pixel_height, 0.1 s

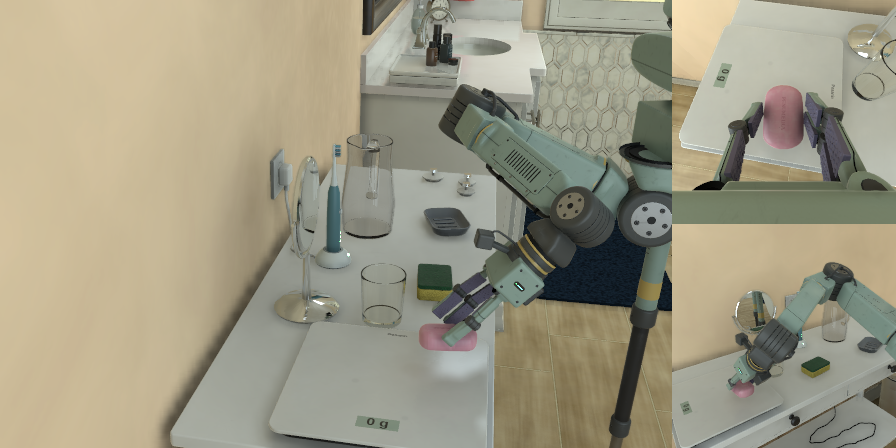R 182 595 1008, -69 72 2, 3 0 100, 53. Camera 705, 0 40 92, 100 -1 0

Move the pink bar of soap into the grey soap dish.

R452317119500500500488
